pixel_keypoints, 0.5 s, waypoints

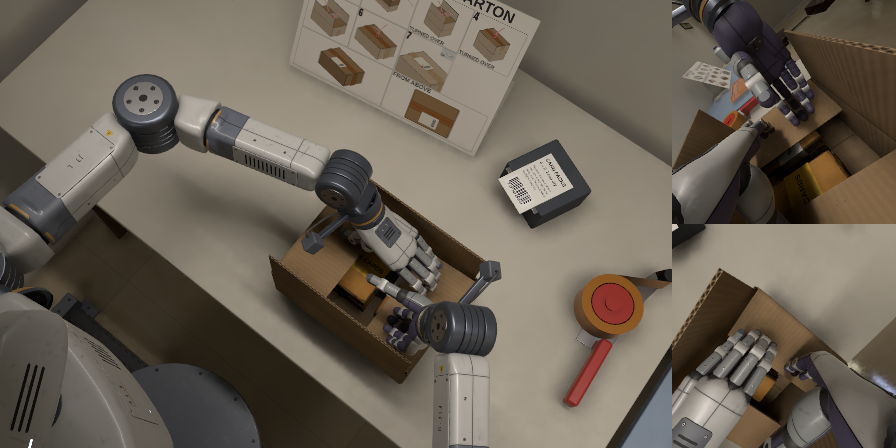R 81 120 1182, -70 -35 63, 38 56 74, 96, tips 15 -12 123, 21 104 125, 4 106 125, -13 107 122, -28 104 102. L 83 70 1261, -1 33 95, -79 -58 19, 96, tips 15 37 106, 21 -129 106, 4 -131 108, -13 -131 104, -30 -123 86. Base. Camera 1317, 0 -33 -94

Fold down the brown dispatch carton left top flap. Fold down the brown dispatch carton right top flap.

R612661494541583490563635493t500500500i500502500m500505499r500500500l500500500 L552528505520531505574589504t500499501m500500500r500500500l499498497 B500500500
